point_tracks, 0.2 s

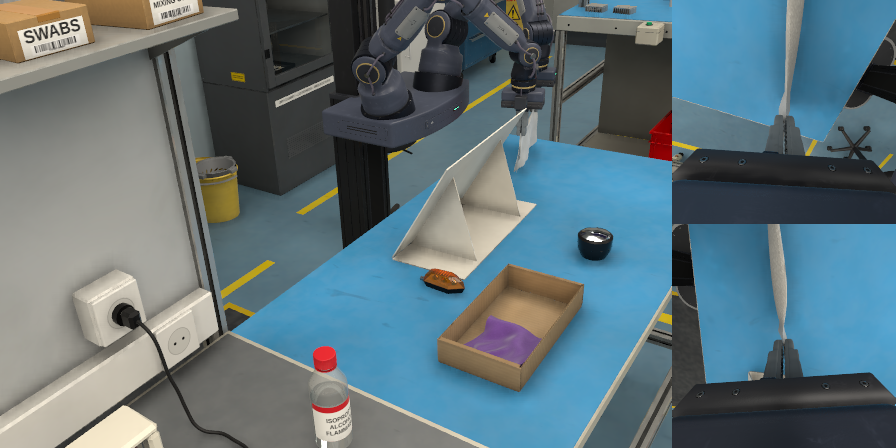R 524 -263 1990, 8 88 47, 92 12 -38, 2. L 605 -355 2151, 8 88 47, -91 -12 39, 2. Base. Camera 880, -8 -88 -47
0: (522.4, 88.6, 1.934)
1: (516.6, 129.6, 1.994)
2: (524.7, 130.1, 1.986)
10: (535.2, 67.8, 2.095)
11: (529.5, 106.3, 2.155)
12: (537.0, 106.7, 2.146)
base: (0.000, 0.000, 0.000)

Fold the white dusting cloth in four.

0: (526.3, 88.6, 1.927)
1: (520.6, 129.8, 1.986)
2: (528.0, 130.1, 1.980)
10: (532.7, 67.3, 2.094)
11: (527.3, 106.0, 2.153)
12: (534.2, 106.1, 2.146)
